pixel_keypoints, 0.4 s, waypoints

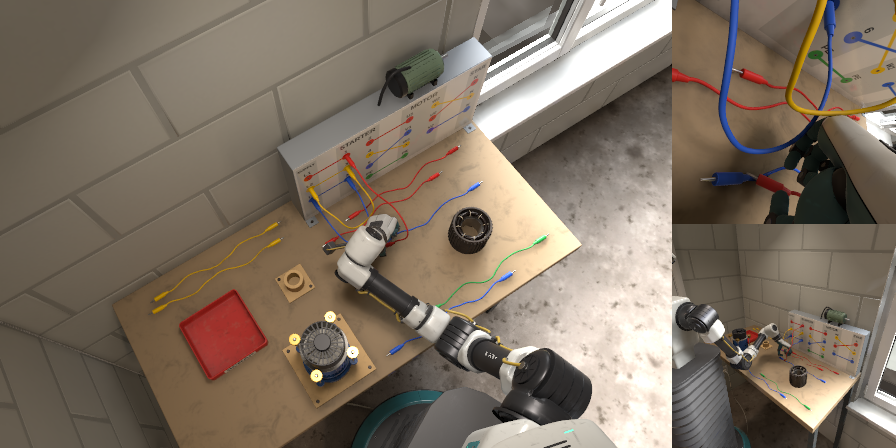R 130 49 1470, 37 47 80, 5 -87 48, 12, tips 17 28 106, 18 67 108, 6 44 74, -10 40 66, -22 39 59. Base. Camera 1418, -5 -39 -92

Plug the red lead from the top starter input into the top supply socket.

R536497504550536504550520504i500499500m500500500r500500500l500500500 B500500500
